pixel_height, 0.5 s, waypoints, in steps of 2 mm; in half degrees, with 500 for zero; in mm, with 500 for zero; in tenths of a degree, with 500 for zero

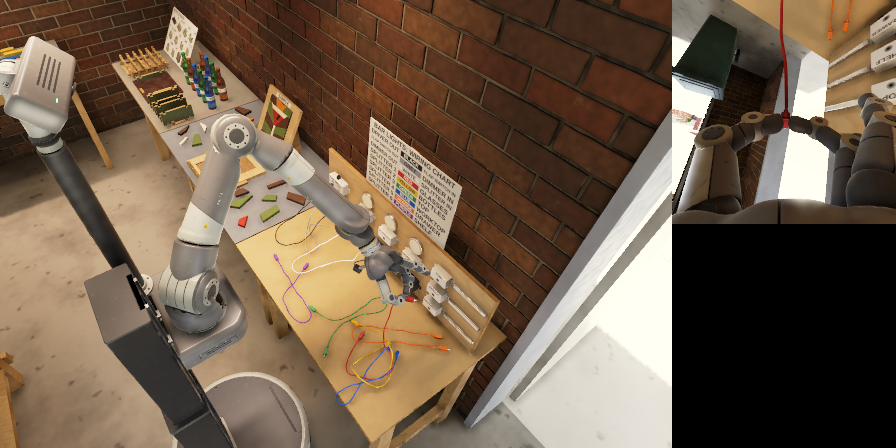R 205 1083 693, 57 68 -45, 50 15 85, 5, tips 0 -13 158, 30 103 172, 0 16 160, -30 110 169. Base. Camera 2280, 0 74 67, 100 0 0

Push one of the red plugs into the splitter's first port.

R407269671476514493495t500514490i500496502m500478486r500492504 B500500500
